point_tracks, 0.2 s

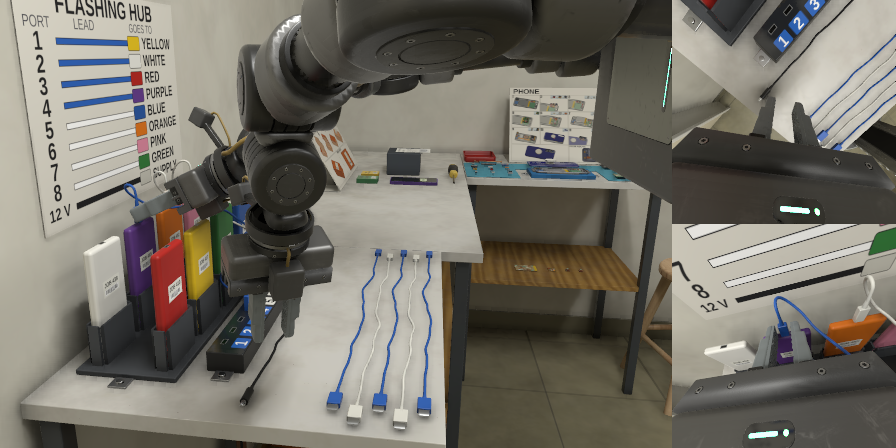R -272 -20 851, -89 37 26, 16 -27 95, 19. L -73 118 684, -11 83 54, 93 -11 35, 25. Base. Camera 394, 0 -96 -28
0: (215.3, 176.6, 0.820)
1: (138.0, 212.8, 0.833)
2: (150.8, 205.9, 0.870)
10: (277.5, 240.4, 0.618)
11: (290.5, 322.6, 0.691)
12: (252.6, 329.1, 0.676)
base: (0.000, 0.000, 0.000)

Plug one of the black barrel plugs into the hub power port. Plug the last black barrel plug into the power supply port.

0: (225.4, 170.3, 0.818)
1: (148.0, 207.5, 0.829)
2: (160.1, 200.8, 0.867)
10: (277.1, 240.9, 0.620)
11: (290.3, 323.7, 0.692)
12: (252.4, 330.0, 0.676)
